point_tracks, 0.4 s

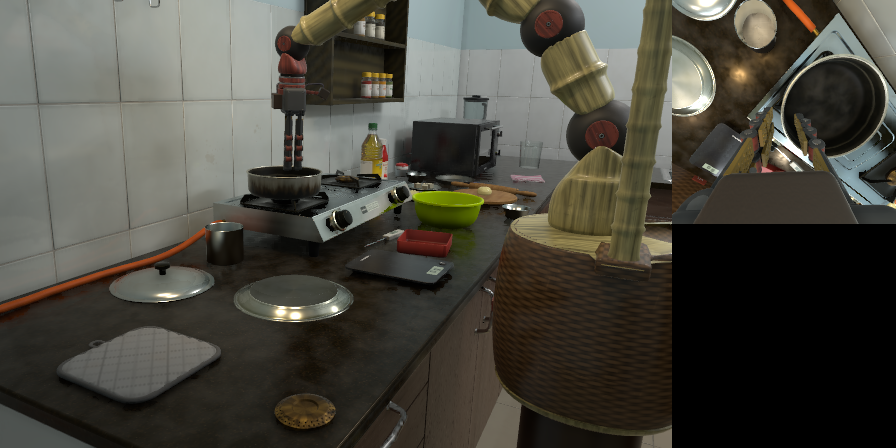R -114 -161 1386, -4 95 31, -30 -31 90, 34. Base. Camera 425, 2 -97 -25
0: (290.4, 110.6, 1.350)
1: (292.0, 161.2, 1.362)
2: (287.2, 156.8, 1.411)
base: (0.000, 0.000, 0.000)

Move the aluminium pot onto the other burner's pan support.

0: (292.2, 137.0, 1.366)
1: (293.6, 186.5, 1.380)
2: (289.2, 181.8, 1.425)
